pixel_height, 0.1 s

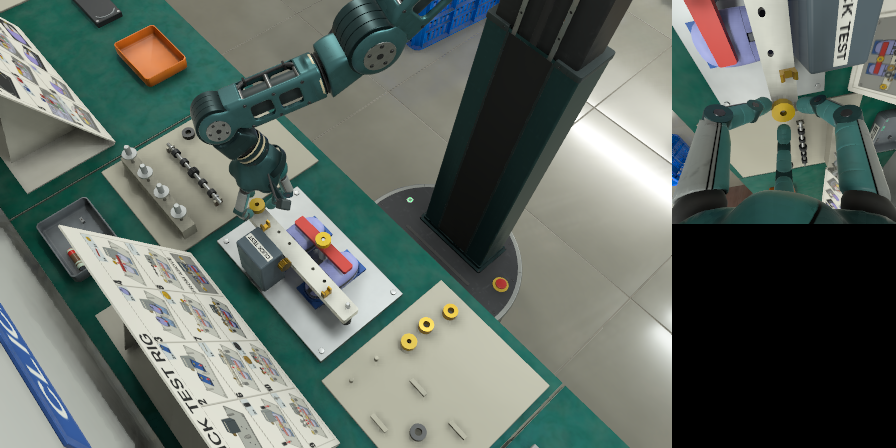R -120 953 602, -11 99 -1, -99 -11 -2, 35, tips 0 -26 152, 22 13 152, -22 13 152. Base. Camera 1051, 3 86 50, 100 -3 0

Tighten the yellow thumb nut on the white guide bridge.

R256201098501444499501t500499500i500500500m500500499 B500500500
